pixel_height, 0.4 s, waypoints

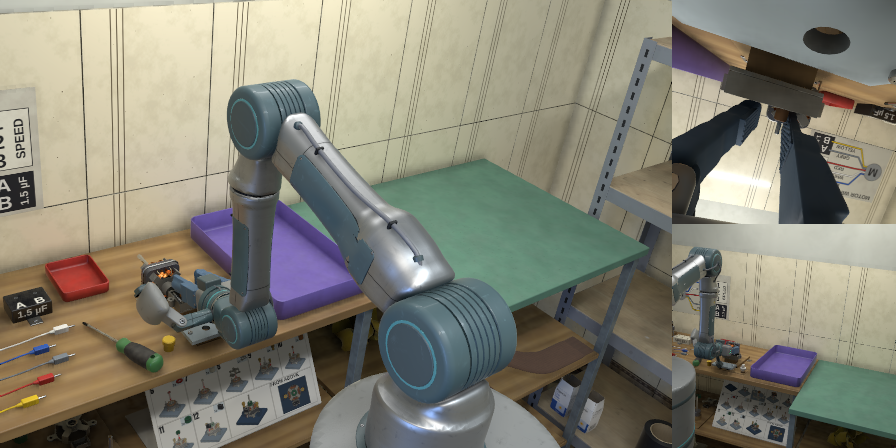R -197 852 1239, -59 26 77, -79 0 -61, 30. Camera 930, 6 48 87, 99 -12 0

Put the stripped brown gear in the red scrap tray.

R180283077500500500470
